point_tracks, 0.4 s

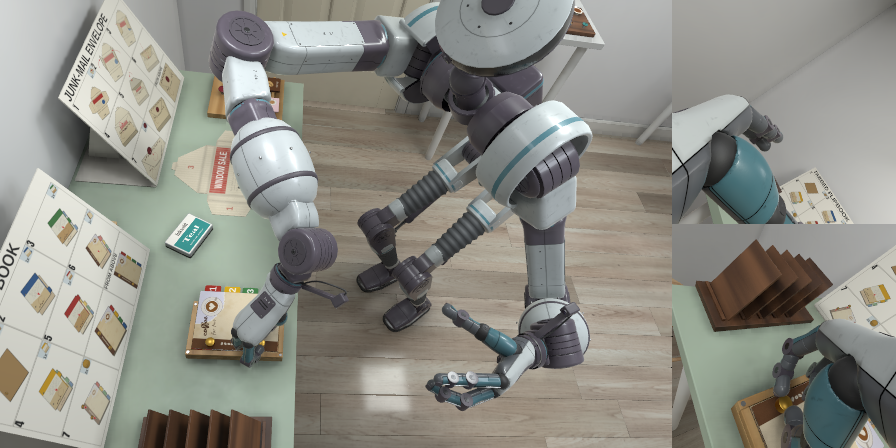R -157 242 964, -16 57 81, -74 47 -48, 0, tips 14 43 134, 36 67 136, 9 55 89. L 188 206 805, -93 -38 -1, 27 -67 69, 119, tips 21 13 152, 30 -130 154, 6 -130 154. Base. Camera 1773, 15 -57 -81
0: (259.5, 318.2, 0.867)
1: (261.6, 339.2, 0.969)
2: (253.5, 345.0, 0.959)
3: (0.014, 0.043, 0.134)
4: (0.036, 0.067, 0.136)
5: (0.009, 0.055, 0.089)
10: (511.2, 371.1, 0.806)
11: (450.0, 311.7, 0.853)
12: (441.1, 381.6, 0.757)
13: (0.021, 0.013, 0.152)
14: (0.030, -0.130, 0.154)
15: (0.006, -0.130, 0.154)
base: (0.000, 0.000, 0.000)

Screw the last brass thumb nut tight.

0: (259.4, 318.5, 0.868)
1: (261.5, 339.4, 0.970)
2: (253.4, 345.2, 0.960)
3: (0.023, 0.044, 0.131)
4: (0.029, 0.066, 0.133)
10: (511.1, 371.3, 0.806)
11: (449.8, 311.9, 0.853)
12: (440.9, 381.7, 0.757)
